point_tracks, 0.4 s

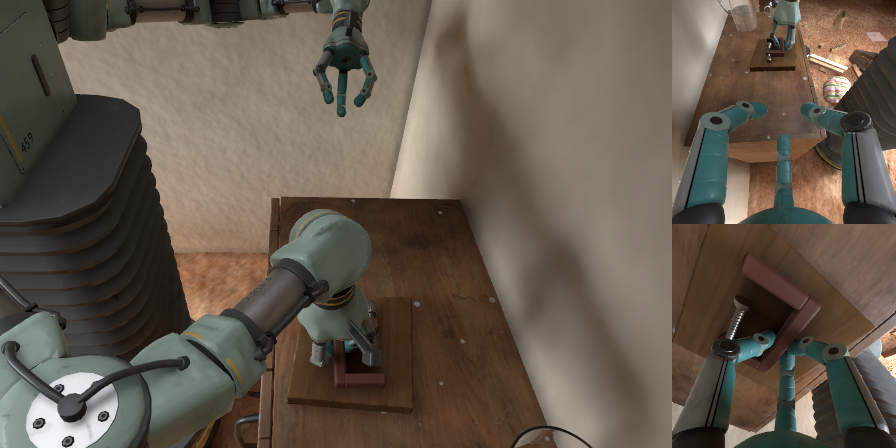R -1 184 681, 3 67 75, -100 7 -3, 10, tips 0 -19 147, 5 9 142, -6 8 143. L 14 -233 859, -5 97 -24, -82 -18 -55, 45, tips 0 30 147, 26 -15 147, -26 -15 146. Camera 647, 8 -71 -70
0: (331.5, 302.5, 0.592)
1: (343.9, 344.0, 0.682)
2: (324.1, 345.5, 0.681)
3: (0.000, -0.019, 0.147)
4: (0.005, 0.009, 0.142)
5: (-0.006, 0.008, 0.143)
10: (345.1, 45.9, 0.887)
11: (328.1, 95.4, 0.841)
12: (355.6, 106.4, 0.877)
13: (0.000, 0.030, 0.147)
14: (0.026, -0.015, 0.147)
15: (-0.026, -0.015, 0.146)

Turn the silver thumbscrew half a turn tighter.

0: (331.9, 302.4, 0.592)
1: (344.7, 344.0, 0.682)
2: (322.5, 345.5, 0.681)
3: (0.000, -0.022, 0.148)
4: (0.007, 0.010, 0.143)
5: (-0.008, 0.009, 0.143)
10: (345.0, 45.8, 0.887)
11: (328.0, 95.3, 0.841)
12: (355.5, 106.4, 0.877)
14: (0.026, -0.015, 0.146)
15: (-0.025, -0.015, 0.146)
